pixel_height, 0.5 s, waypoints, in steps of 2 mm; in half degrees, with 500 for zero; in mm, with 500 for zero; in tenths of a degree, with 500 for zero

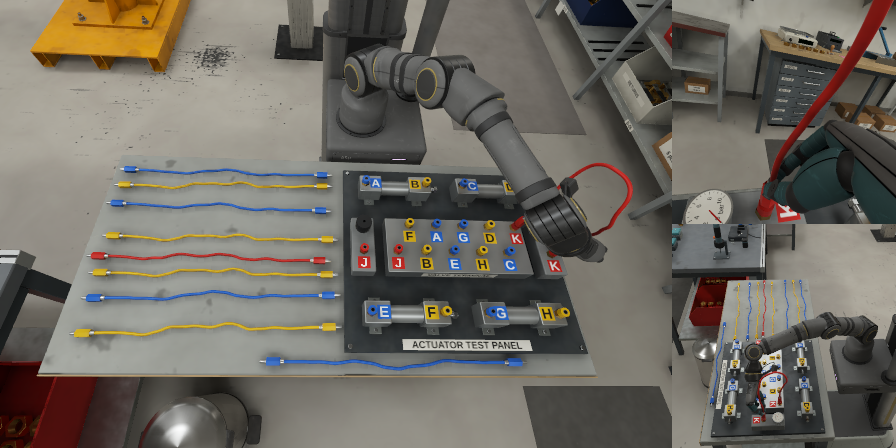R 498 558 242, 29 87 41, 83 -1 -56, 0, tips 13 33 104, 14 48 106, 6 38 53. Base. Camera 1482, 5 89 44, 100 -5 0

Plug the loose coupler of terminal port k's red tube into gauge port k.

R561247453501500501500t503525488i505476488m500499500 B500500500
